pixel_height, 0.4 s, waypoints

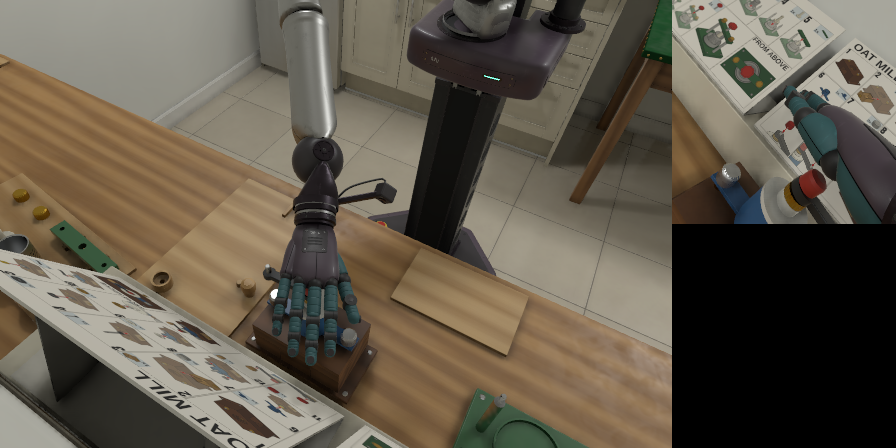R -3 579 335, -1 88 -47, -2 -47 -88, 30, tips 56 104 74, 27 143 97, 4 153 103, -17 145 97, -40 123 85. Base. Camera 730, 2 74 67, 100 -3 0

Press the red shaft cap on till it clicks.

R322338107500500500500t500500501i500500501m500501498r500500500l500500500 B500500500
